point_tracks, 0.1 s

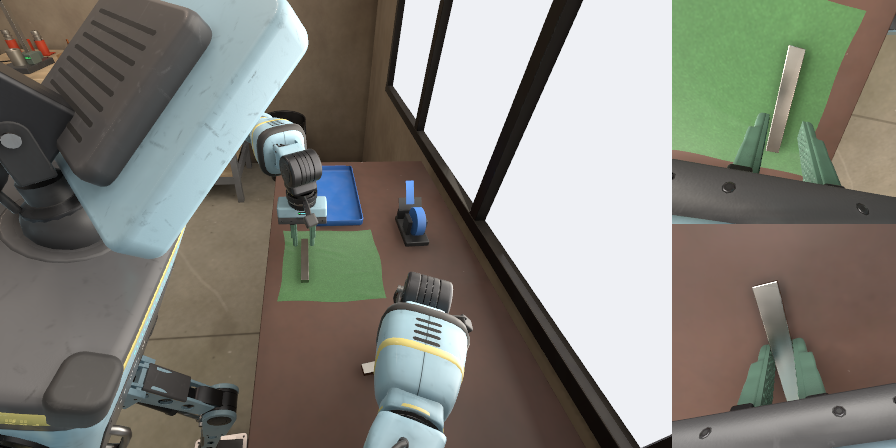R 136 275 641, -3 76 65, 23 64 -73, 19. L -81 41 797, -4 76 65, -100 2 -8, 30. Base. Camera 634, 3 -76 -65
0: (413.7, 326.5, 0.563)
1: (398.5, 349.6, 0.656)
2: (405.9, 368.3, 0.627)
10: (301.1, 201.1, 0.719)
11: (292.6, 239.5, 0.795)
12: (312.7, 239.0, 0.799)
base: (0.000, 0.000, 0.000)

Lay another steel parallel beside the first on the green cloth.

0: (416.4, 320.9, 0.551)
1: (402.1, 349.7, 0.637)
2: (405.3, 359.3, 0.622)
10: (301.3, 201.0, 0.719)
11: (292.8, 239.4, 0.795)
12: (312.9, 238.9, 0.799)
